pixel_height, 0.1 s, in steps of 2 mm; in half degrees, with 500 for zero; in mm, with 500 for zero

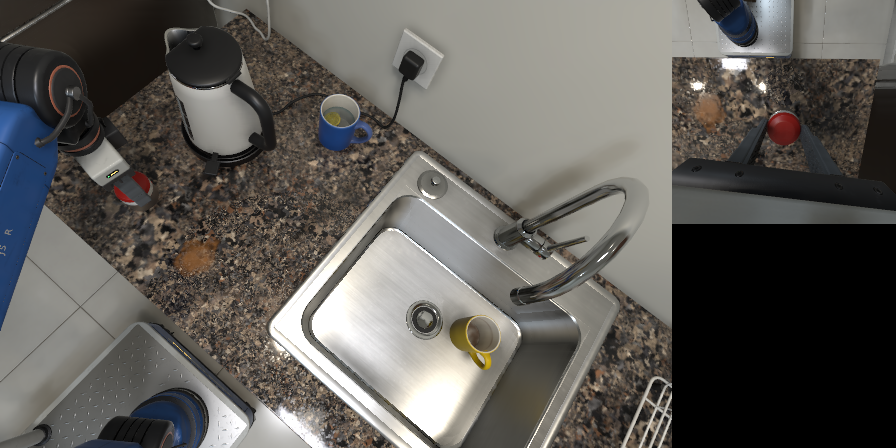R -307 652 271, 0 100 -1, -68 0 73, 61. Camera 1619, 10 95 30, 99 -11 0

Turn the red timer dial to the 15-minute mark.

R131186481500536500480
